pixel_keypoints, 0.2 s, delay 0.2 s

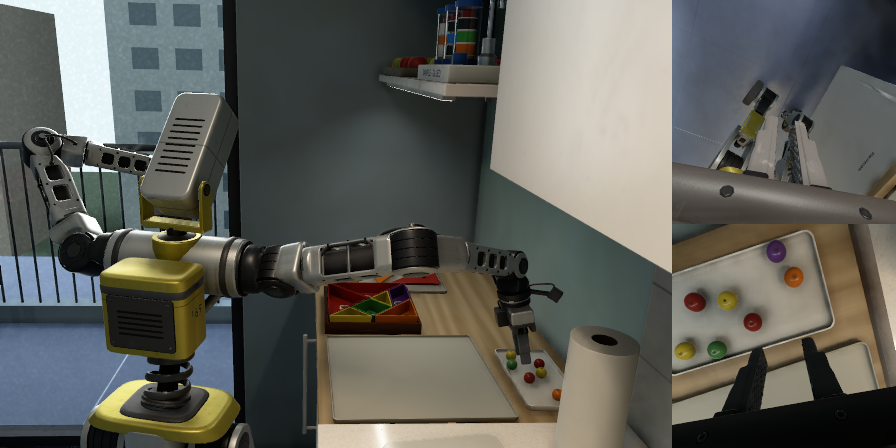R 412 286 1229, 20 96 20, -5 21 -98, 36. L -441 60 1497, -3 96 27, 97 -4 24, 14. Base. Camera 697, 2 -96 -27

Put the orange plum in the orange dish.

R711644479719712478722730479 L334467500 B500500500
